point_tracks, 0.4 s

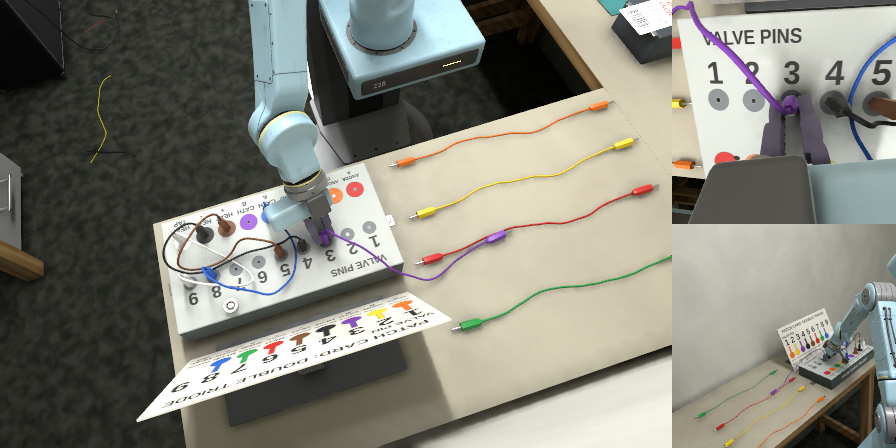R -17 13 767, 31 76 57, -88 46 -14, 13. Camera 780, -7 -42 -91
0: (300.2, 172.5, 0.699)
1: (333.8, 226.2, 0.769)
2: (316.5, 235.3, 0.765)

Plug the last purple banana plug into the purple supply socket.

0: (300.7, 172.1, 0.698)
1: (336.9, 224.5, 0.769)
2: (314.3, 236.4, 0.763)
